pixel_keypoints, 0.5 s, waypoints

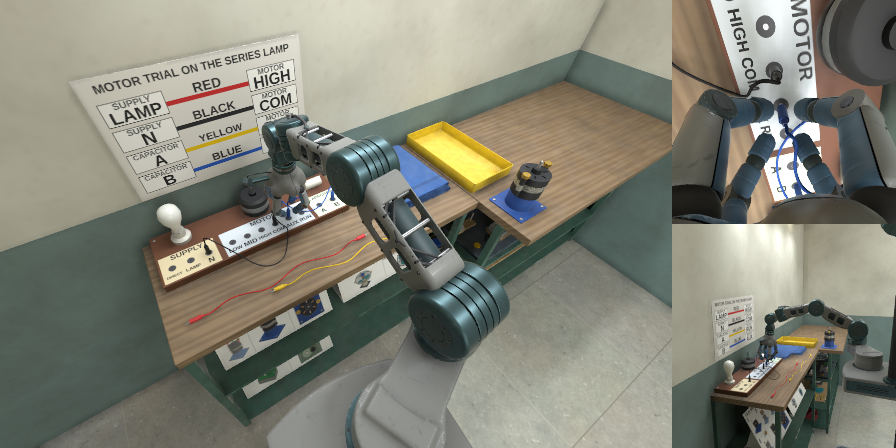R -144 -54 951, -7 58 81, 38 -74 56, 34, tips 0 -26 158, 27 0 157, 0 26 157, -26 0 157. Base. Camera 755, 0 -67 -74

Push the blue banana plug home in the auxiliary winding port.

R449436516447485518455470511t500506498i493500497m500493497r507500497 B500500500
